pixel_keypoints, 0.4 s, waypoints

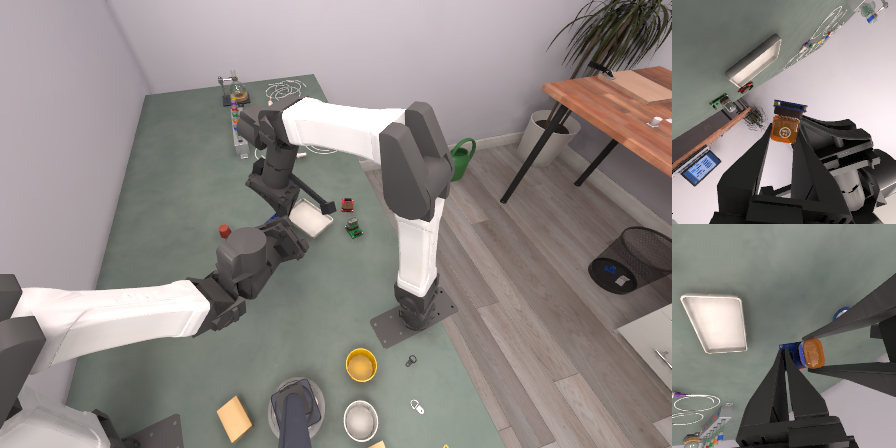R -118 -16 677, -32 61 73, -40 61 -68, 5. L -126 5 649, 33 -58 74, -51 -77 -38, 30. Camera 640, 0 -63 -78

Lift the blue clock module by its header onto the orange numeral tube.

R460433501452484498447491505 L414554499438491504448511498
